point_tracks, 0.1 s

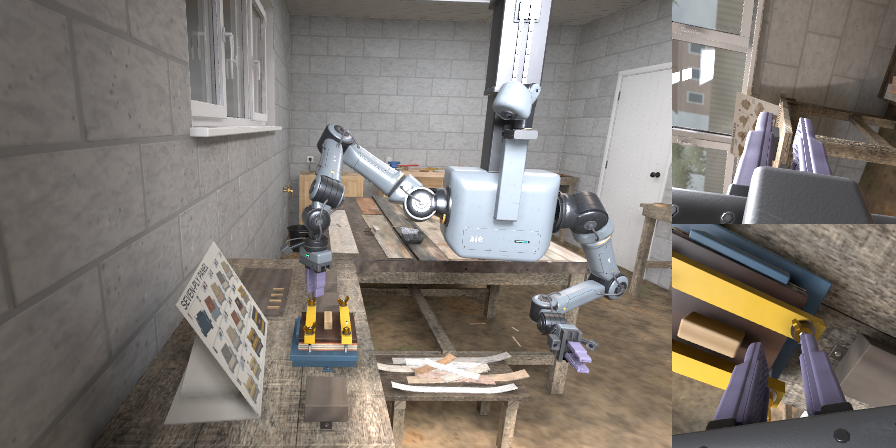R -59 187 1137, -2 97 24, -61 -20 77, 29. L 635 359 1029, -14 24 -96, -3 97 25, 20. Base. Camera 597, 3 -97 -24
0: (314.6, 248.6, 1.108)
1: (319.2, 291.7, 1.118)
2: (309.4, 286.1, 1.156)
10: (562.5, 338.0, 1.145)
11: (580.1, 369.1, 1.034)
12: (583.0, 355.4, 1.024)
base: (0.000, 0.000, 0.000)

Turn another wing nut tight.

0: (312.4, 249.8, 1.120)
1: (318.3, 291.9, 1.135)
2: (305.7, 287.3, 1.164)
10: (562.4, 338.0, 1.145)
11: (580.1, 369.1, 1.034)
12: (582.9, 355.4, 1.024)
